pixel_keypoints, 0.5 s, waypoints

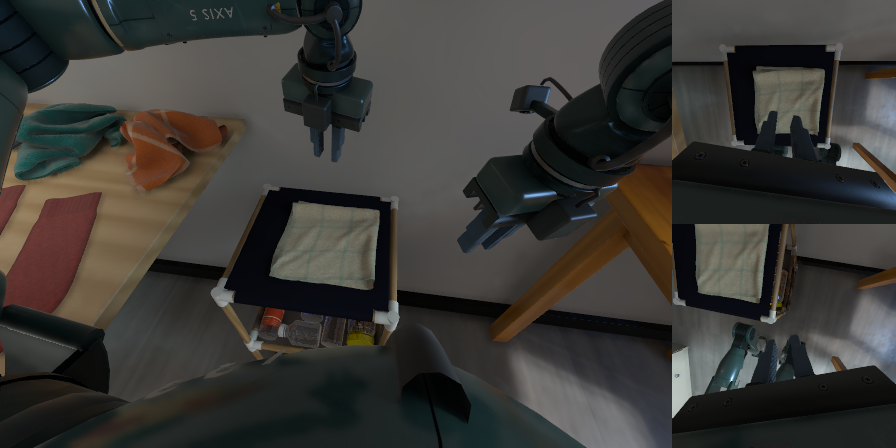R 174 19 339, -13 54 83, 96 -13 24, 20. L -14 -120 456, -2 52 86, 93 33 -17, 20. Base. Head 14 48. Camera 1105, 0 -67 -74

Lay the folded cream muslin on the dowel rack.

R815390272683526349707504363 L417258332450389371428374381 B500500500
